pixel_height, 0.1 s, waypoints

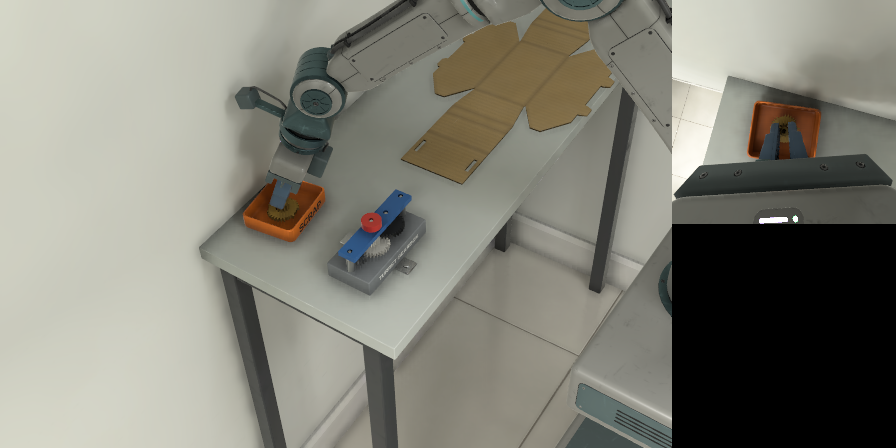R -153 924 983, -35 93 9, 27 0 96, 12. Camera 961, -6 71 70, 100 8 0

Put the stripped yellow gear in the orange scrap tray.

R281194036500500499515
